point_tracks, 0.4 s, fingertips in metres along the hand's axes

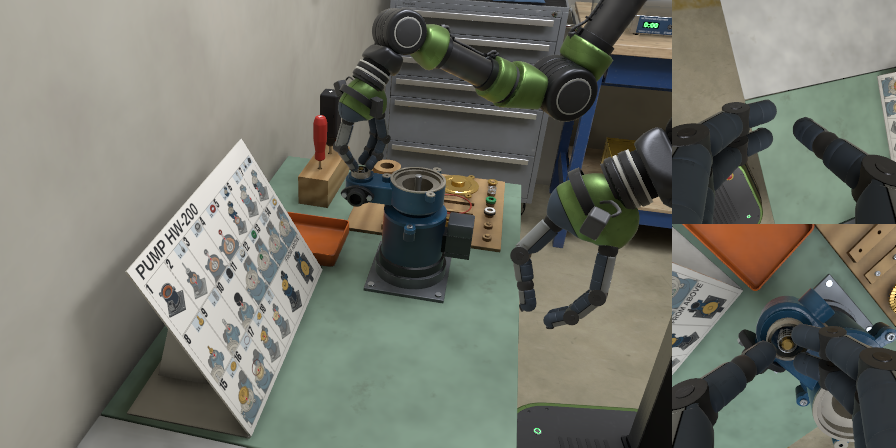R 44 -114 1191, -2 83 55, 81 -31 50, 12, tips 0 -15 145, 12 14 147, -12 14 147. L 226 89 720, -37 89 27, -83 -45 33, 13, tips 0 15 145, 12 -14 147, -12 -15 147. Base. Camera 740, 2 -85 -52
0: (362.0, 97.6, 1.124)
1: (352.3, 162.3, 1.183)
2: (366.1, 157.6, 1.199)
3 thumb: (0.000, -0.015, 0.145)
4 index: (0.012, 0.014, 0.147)
5 middle: (-0.012, 0.014, 0.147)
10: (595.0, 206.3, 0.687)
11: (528.6, 297.4, 0.726)
12: (556.6, 312.1, 0.715)
13 thumb: (0.000, 0.015, 0.145)
14 index: (0.012, -0.014, 0.147)
15 middle: (-0.012, -0.015, 0.147)
base: (0.000, 0.000, 0.000)

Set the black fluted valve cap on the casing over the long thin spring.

0: (362.5, 92.8, 1.121)
1: (350.2, 158.7, 1.177)
2: (368.9, 152.5, 1.198)
3 thumb: (0.000, -0.021, 0.146)
4 index: (0.012, 0.019, 0.147)
5 middle: (-0.012, 0.019, 0.147)
10: (594.9, 206.5, 0.687)
11: (528.6, 297.7, 0.725)
12: (556.3, 312.1, 0.715)
13 thumb: (0.000, 0.015, 0.144)
15 middle: (-0.012, -0.016, 0.147)
